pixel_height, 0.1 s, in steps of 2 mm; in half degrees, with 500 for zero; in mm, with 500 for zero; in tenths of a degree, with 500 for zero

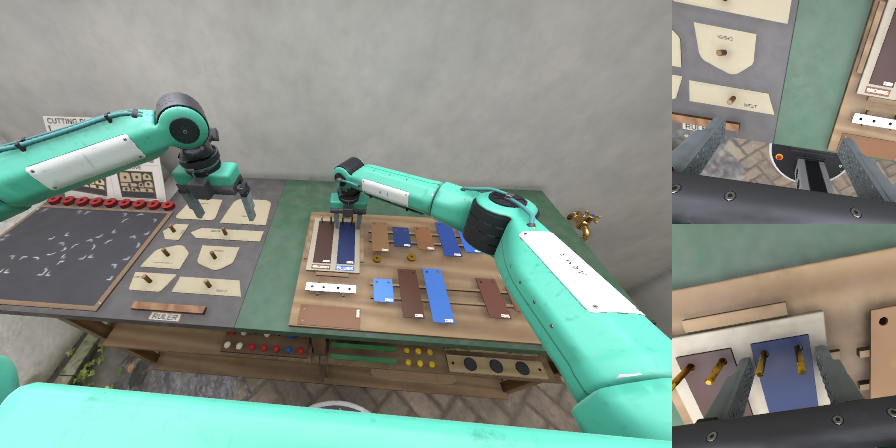R 40 595 562, 1 100 0, 100 -1 -7, 60. L -250 377 392, 0 100 0, 100 0 -7, 110. Base. Camera 1450, 0 72 69, 100 0 0

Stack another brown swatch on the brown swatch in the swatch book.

R347219439500500500500 L224212536500500500500 B500500500
